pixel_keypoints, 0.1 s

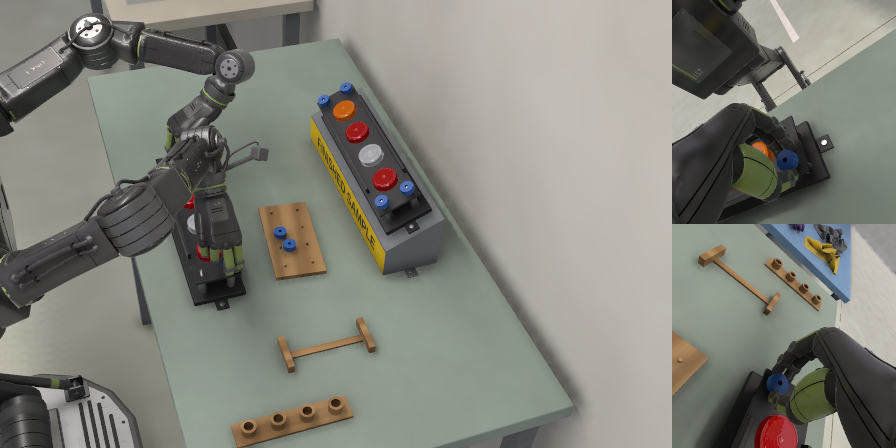R -197 69 1619, -5 72 69, 33 67 -67, 16, tips 15 31 124, 24 63 125, 7 61 125, -10 43 56, -22 42 51. L -307 -150 1841, -4 72 69, 90 -27 34, 16, tips 13 -30 124, 24 -62 124, 6 -61 124, -10 -43 56, -22 -41 51. Base. Camera 1261, 5 -72 -70

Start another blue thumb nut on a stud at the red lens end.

R391485500392548497394561503t502513495i498493498m499496498r500500500l500500500 L349322501357391499347392503t502487496i499505498m501504498r500500500l501500500 B500500500
